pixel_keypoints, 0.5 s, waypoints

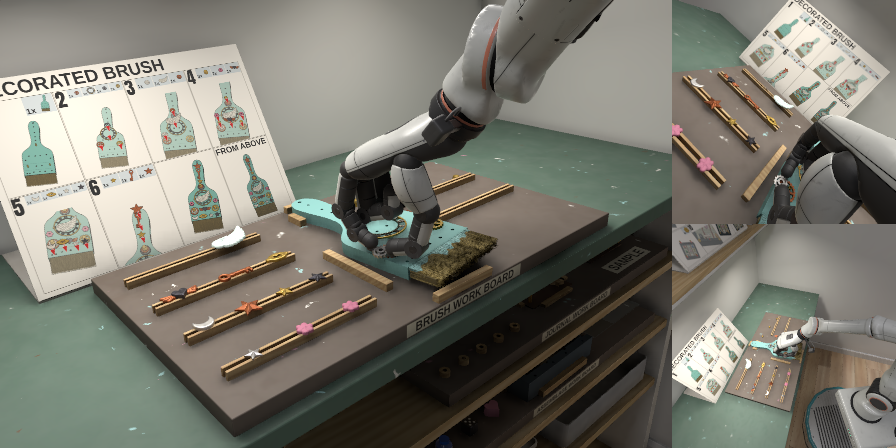R 60 36 785, 2 90 43, -79 -25 56, 4, tips 25 48 155, 25 83 157, 9 64 89, -15 61 79, -32 59 72. Base. Camera 1205, -4 -91 -41

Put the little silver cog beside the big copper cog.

R547412502553548504540541501t501511495i502490495m500500500r500500500l501500501 B500500500
